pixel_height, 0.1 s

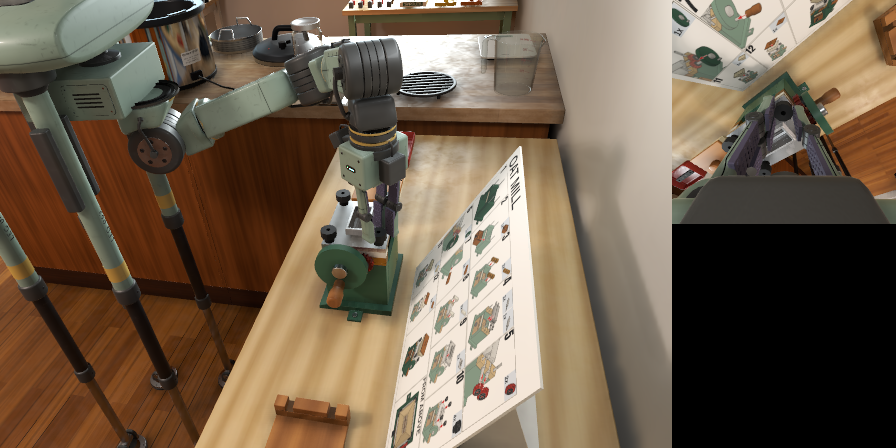R 21 473 619, 0 100 0, -77 0 -63, 23. Base. Camera 645, -5 60 80, 100 9 0

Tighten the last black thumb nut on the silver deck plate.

R377226171499559500491 B500500500
